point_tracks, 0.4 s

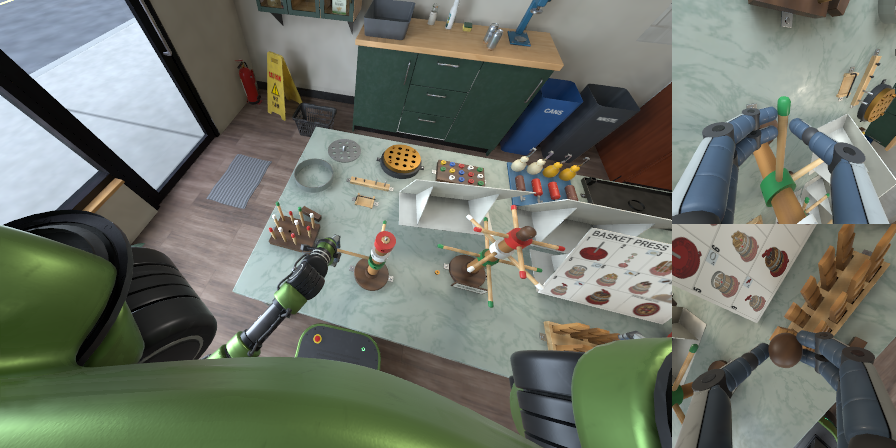R 788 330 599, 29 2 96, 41 90 -14, 28, tips 0 -23 145, 12 22 146, -12 23 146. L 3 93 798, 28 6 96, 25 -97 -1, 12, tips 0 15 145, 12 -16 147, -12 -14 146. Base. Camera 898, 0 -50 -86
0: (683.6, 374.5, 0.484)
1: (624.3, 337.6, 0.602)
2: (635.0, 355.2, 0.596)
3: (0.000, -0.023, 0.145)
4: (0.012, 0.022, 0.146)
5: (-0.012, 0.023, 0.146)
10: (324.9, 251.1, 0.683)
11: (336.9, 244.8, 0.797)
12: (334.6, 253.5, 0.798)
13: (0.000, 0.015, 0.145)
14: (0.012, -0.016, 0.147)
15: (-0.012, -0.014, 0.146)
base: (0.000, 0.000, 0.000)

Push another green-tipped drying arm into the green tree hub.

0: (683.6, 374.6, 0.484)
1: (626.0, 340.4, 0.601)
2: (633.2, 352.4, 0.596)
3: (0.000, -0.003, 0.137)
4: (0.012, 0.008, 0.142)
5: (-0.012, 0.006, 0.141)
10: (317.7, 247.1, 0.649)
11: (332.5, 240.3, 0.764)
12: (330.9, 255.1, 0.760)
13: (0.000, 0.024, 0.145)
14: (0.012, -0.024, 0.147)
15: (-0.012, -0.023, 0.146)
